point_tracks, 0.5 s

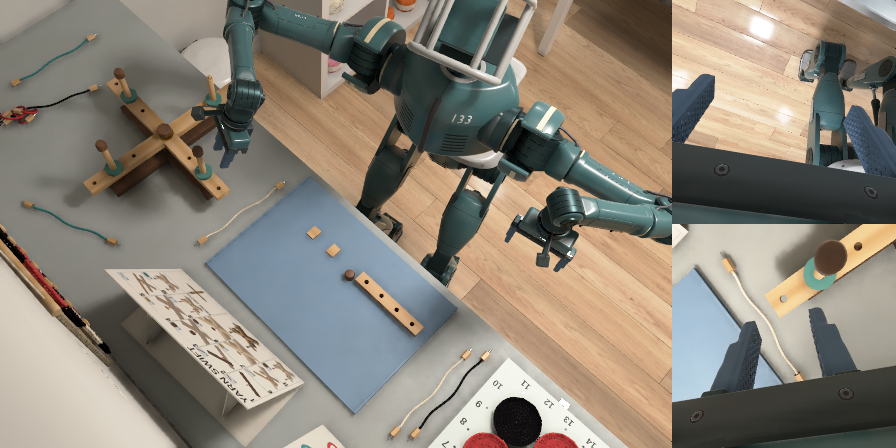R -269 -163 1596, -36 53 76, -36 -84 41, 42. L 432 60 1484, -3 44 90, -82 -52 23, 110. Base. Camera 2370, 3 -45 -89
0: (233.5, 120.8, 1.504)
1: (224.6, 164.4, 1.583)
2: (217.0, 143.5, 1.609)
10: (549.8, 226.6, 1.376)
11: (506.6, 234.7, 1.499)
12: (559.5, 266.3, 1.469)
base: (0.000, 0.000, 0.000)

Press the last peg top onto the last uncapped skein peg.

0: (278.9, 158.8, 1.513)
1: (266.3, 199.5, 1.593)
2: (260.1, 177.6, 1.620)
10: (549.9, 226.5, 1.376)
11: (506.7, 234.7, 1.498)
12: (559.5, 266.3, 1.468)
